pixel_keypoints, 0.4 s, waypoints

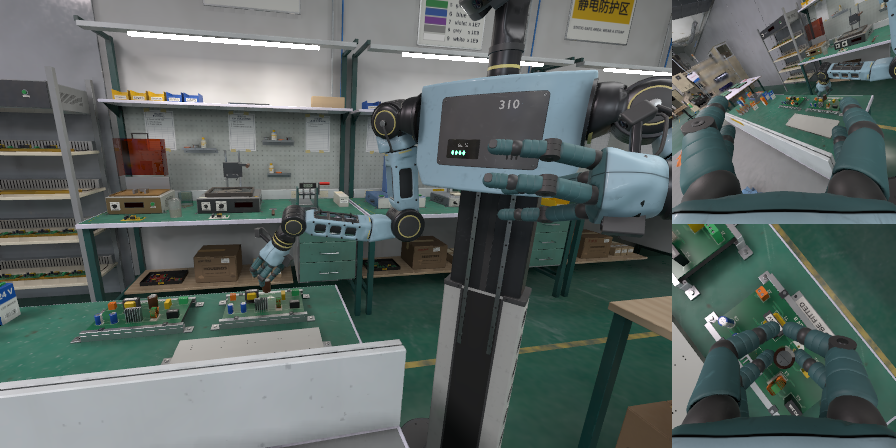R -220 157 937, -49 76 44, 44 -22 87, 2, tips 19 -12 128, 19 7 127, -19 18 131, -19 -18 130. L 204 -46 378, -82 -9 57, 54 24 81, 112, tips 19 66 131, 19 -66 131, -19 -66 131, -19 66 131. Base. Camera 500, 2 -97 -25

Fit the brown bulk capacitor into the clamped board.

R444545524429586535431584525t500500500i500500500m500488496r500512496 L803445499 B500500500
